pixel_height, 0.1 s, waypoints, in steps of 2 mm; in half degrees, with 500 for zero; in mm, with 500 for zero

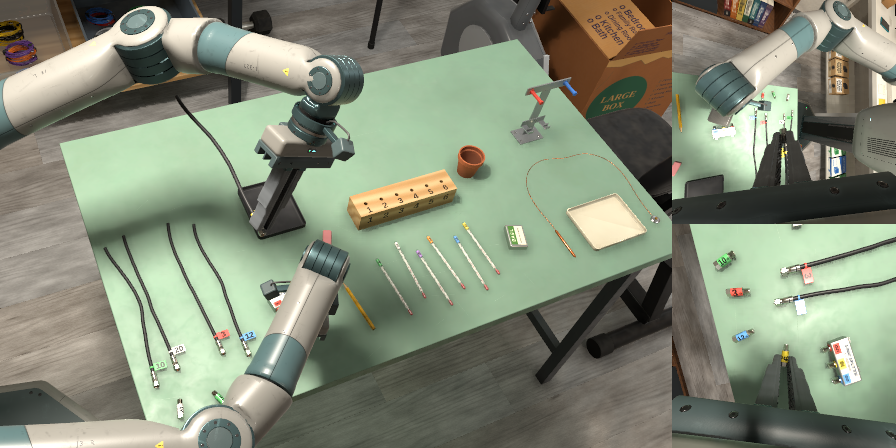R 73 1256 658, -9 100 -1, -7 0 100, 12. L -10 943 701, -34 87 -36, -72 -49 -49, 9. Camera 2071, 9 80 60, 99 -11 0

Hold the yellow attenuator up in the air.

R298333418500499500488 L262219564500500500491
